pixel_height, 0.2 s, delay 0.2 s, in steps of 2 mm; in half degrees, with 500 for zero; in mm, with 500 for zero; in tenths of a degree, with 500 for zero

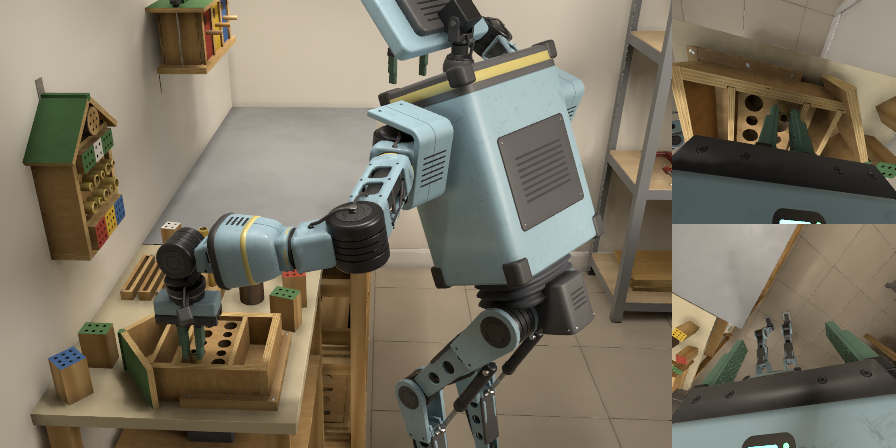R 189 491 1871, 0 100 0, 73 0 68, 110. L -275 790 1053, -1 100 -1, -100 -1 7, 15. Base. Camera 1665, -1 45 89, 100 1 0

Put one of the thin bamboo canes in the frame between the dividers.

R407074587 L192350437500500500515
